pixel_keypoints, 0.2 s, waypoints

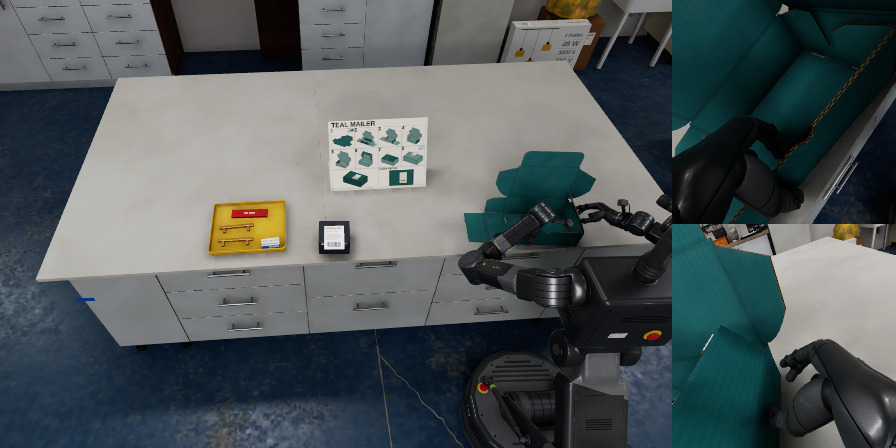R 977 -31 1868, -76 26 60, 30 -67 68, 45, tips 14 24 123, 23 93 128, 6 76 124, -10 40 65, -21 39 58. L 770 53 1855, -4 76 65, -32 61 -73, 45, tips 14 -13 124, 23 -72 124, 6 -75 124, -10 -41 64, -22 -39 59. Base. Camera 1466, 0 -65 -76

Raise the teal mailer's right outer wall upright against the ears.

R775478496741490506741485489t504533487i499480498m500483495r500500497l501500497 L700487506690530503690515504t500498500i500499501m500498501l500500499 B500500500
